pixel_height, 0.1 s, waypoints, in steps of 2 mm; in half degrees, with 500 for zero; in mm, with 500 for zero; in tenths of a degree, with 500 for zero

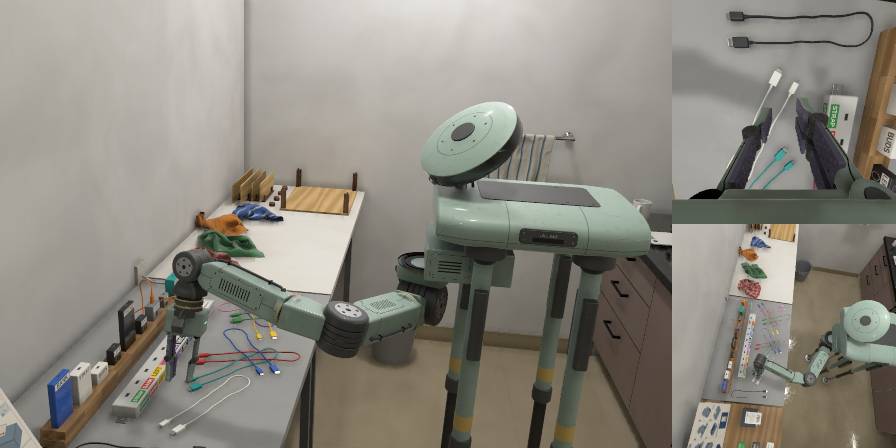R -315 797 1317, -10 98 -20, -99 -8 7, 30. Base. Camera 1734, 1 31 95, 100 -4 0

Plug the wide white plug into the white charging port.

R181384464510480501500 B500500500
